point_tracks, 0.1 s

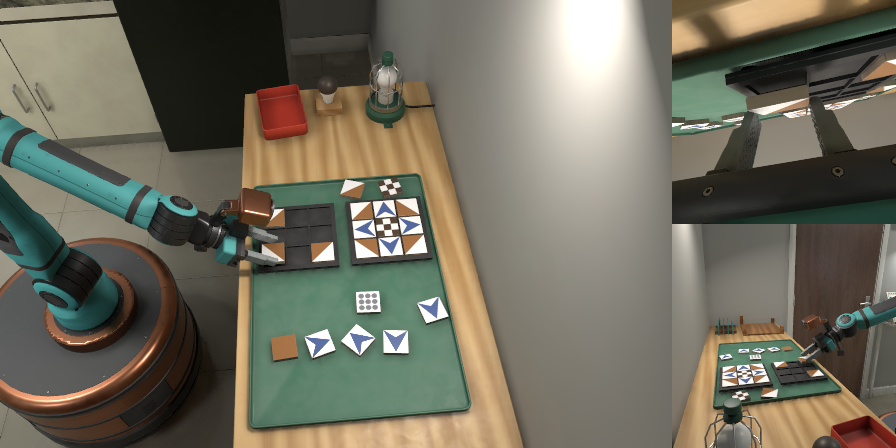R -143 57 1252, 83 29 48, -7 -79 61, 49. Camera 1935, -3 -61 -80
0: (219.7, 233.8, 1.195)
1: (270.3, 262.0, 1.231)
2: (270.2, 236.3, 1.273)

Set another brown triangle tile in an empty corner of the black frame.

0: (220.5, 235.3, 1.200)
1: (270.8, 262.2, 1.238)
2: (270.7, 238.7, 1.277)
